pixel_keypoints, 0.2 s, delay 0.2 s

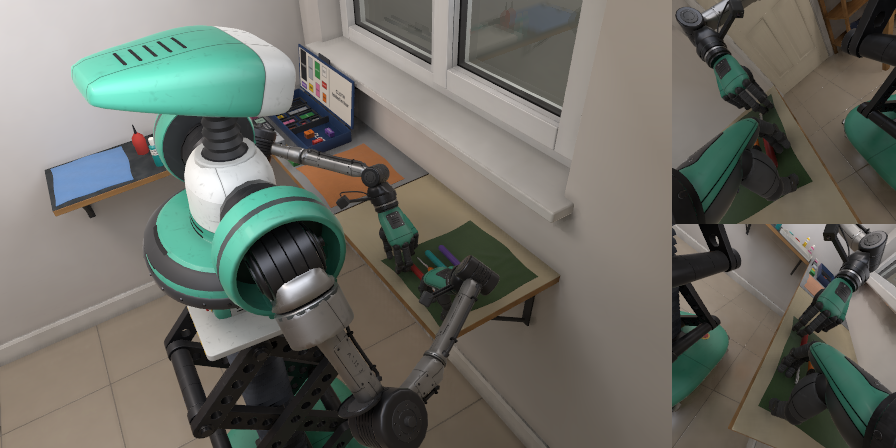R 227 188 1195, 10 74 66, -44 -56 70, 40, tips 15 19 124, 24 74 125, 6 74 125, -10 40 66, -21 39 59. L 148 93 1318, 11 76 64, -43 -54 72, 40, tips 14 -20 124, 24 -74 125, 7 -74 125, -10 -40 66, -21 -40 60. Base. Camera 956, -10 -76 -65

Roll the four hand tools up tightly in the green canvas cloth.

R600570502605636504592613500t500499500i500500500m500499500r500500500l499500500 L556501501552545501564566501t500499500i500500500m500501500r500500500l500500500 B500500500
